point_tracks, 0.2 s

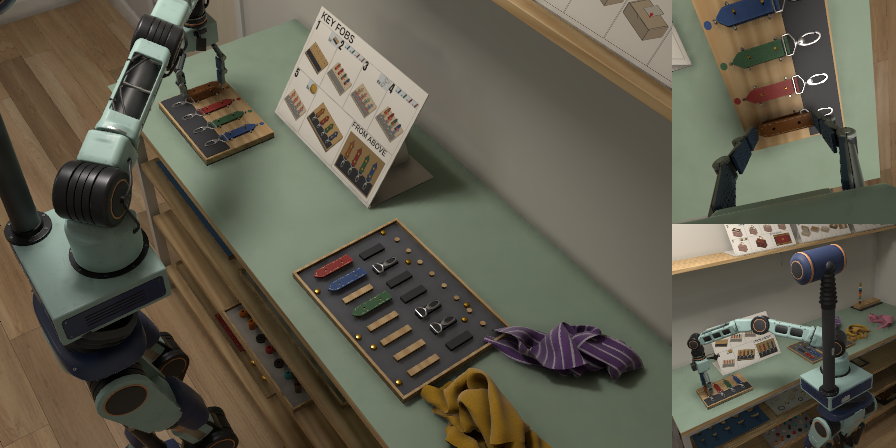R -343 -361 2143, 0 71 71, -84 39 -39, 93. Base. Camera 2211, 0 -69 -72
0: (196.0, 42.4, 2.058)
1: (221.1, 75.6, 2.165)
2: (181.6, 89.7, 2.121)
base: (0.000, 0.000, 0.000)

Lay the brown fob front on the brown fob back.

0: (195.6, 43.0, 2.065)
1: (219.3, 76.0, 2.171)
2: (182.8, 89.6, 2.131)
